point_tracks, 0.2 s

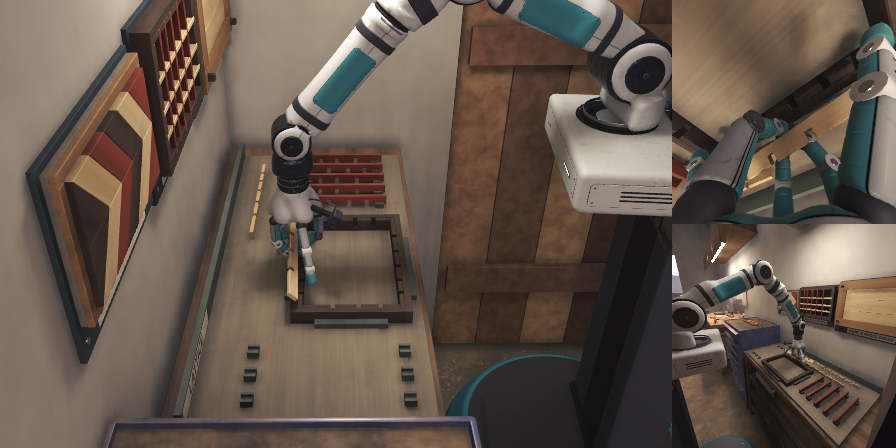R -79 53 1389, 1 83 56, -100 0 1, 0, tips 0 -4 141, 107 -35 134, 6 5 143, -6 5 143, -107 -35 134. Base. Camera 881, -1 -83 -56
0: (293.0, 198.3, 1.322)
1: (300.4, 249.4, 1.389)
2: (290.3, 249.4, 1.389)
3: (0.000, -0.004, 0.141)
4: (0.107, -0.035, 0.134)
5: (0.006, 0.005, 0.143)
6: (-0.006, 0.005, 0.143)
7: (-0.107, -0.035, 0.134)
base: (0.000, 0.000, 0.000)

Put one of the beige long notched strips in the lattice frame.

0: (294.4, 199.9, 1.323)
1: (301.9, 250.8, 1.390)
2: (291.9, 250.9, 1.390)
3: (0.000, 0.001, 0.138)
4: (0.101, -0.033, 0.139)
5: (0.001, 0.001, 0.139)
6: (0.001, -0.001, 0.138)
7: (-0.101, -0.033, 0.139)
